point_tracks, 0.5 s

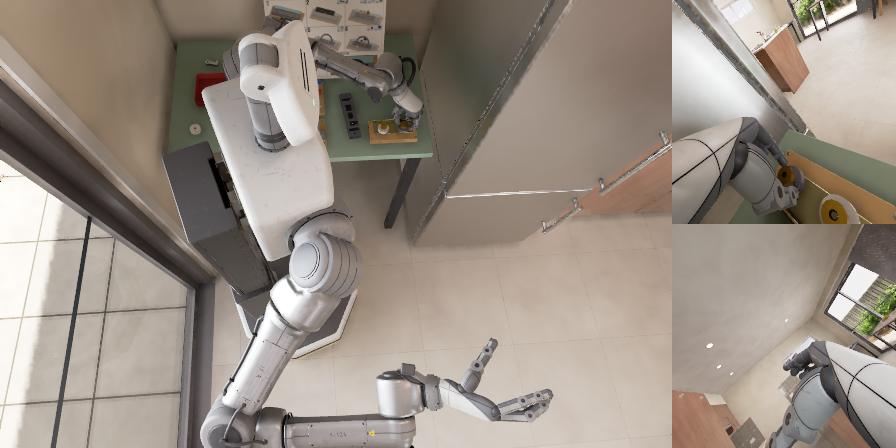R 333 267 756, 79 -60 11, 53 59 -61, 104, tips 9 -10 133, 25 112 135, 7 113 135, -11 113 131. L 241 -348 1438, -3 34 94, -90 -43 12, 18, tips 15 -27 134, 16 -75 136, 7 -47 80, -11 -44 71. Base. Camera 1263, 2 -36 -93
0: (466.4, 410.0, 0.743)
1: (490.3, 342.1, 0.794)
2: (543.9, 396.2, 0.718)
3: (0.009, -0.010, 0.133)
4: (0.025, 0.112, 0.135)
5: (0.007, 0.113, 0.135)
6: (-0.011, 0.113, 0.131)
10: (410.7, 102.5, 1.325)
11: (398.6, 121.6, 1.440)
12: (408.6, 125.9, 1.435)
13: (0.015, -0.027, 0.134)
14: (0.016, -0.075, 0.136)
15: (0.007, -0.047, 0.080)
16: (-0.011, -0.044, 0.071)
base: (0.000, 0.000, 0.000)

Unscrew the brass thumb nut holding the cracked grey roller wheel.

0: (467.0, 410.2, 0.743)
1: (490.9, 342.3, 0.794)
2: (544.5, 396.4, 0.719)
10: (410.8, 100.9, 1.324)
11: (402.6, 118.4, 1.442)
12: (405.7, 127.4, 1.429)
14: (0.016, -0.074, 0.136)
